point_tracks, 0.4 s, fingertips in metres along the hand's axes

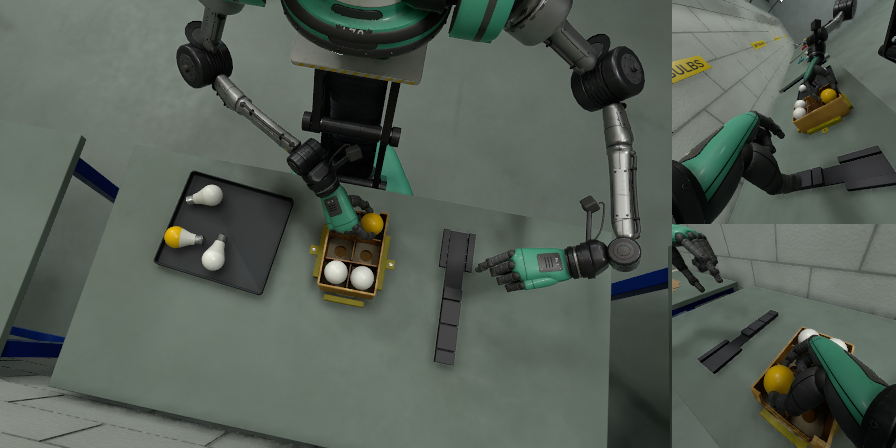R 77 -3 1037, 61 20 77, 8 95 -31, 27, tips 16 18 124, 15 75 125, 6 45 63, -10 43 56, -22 42 51. L 326 91 919, -37 30 88, 93 6 37, 43, tips 15 -7 124, 15 -86 126, 7 -44 74, -10 -40 66, -21 -39 59. Base. Camera 1941, -1 -29 -96
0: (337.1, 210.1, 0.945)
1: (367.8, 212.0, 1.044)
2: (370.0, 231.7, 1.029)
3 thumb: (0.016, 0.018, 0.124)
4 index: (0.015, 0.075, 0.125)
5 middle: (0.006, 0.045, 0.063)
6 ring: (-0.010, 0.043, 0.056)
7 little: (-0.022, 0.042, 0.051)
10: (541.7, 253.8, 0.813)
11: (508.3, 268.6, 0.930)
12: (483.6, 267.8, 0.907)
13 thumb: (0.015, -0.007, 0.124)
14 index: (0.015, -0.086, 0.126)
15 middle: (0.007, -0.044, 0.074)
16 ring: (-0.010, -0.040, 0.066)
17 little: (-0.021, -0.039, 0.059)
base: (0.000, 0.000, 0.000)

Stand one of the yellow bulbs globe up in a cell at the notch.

0: (337.1, 211.0, 0.950)
1: (368.1, 216.0, 1.047)
2: (369.5, 229.2, 1.037)
3 thumb: (0.017, 0.026, 0.122)
4 index: (0.016, 0.066, 0.124)
7 little: (-0.021, 0.041, 0.051)
14 index: (0.014, -0.087, 0.126)
17 little: (-0.022, -0.039, 0.059)
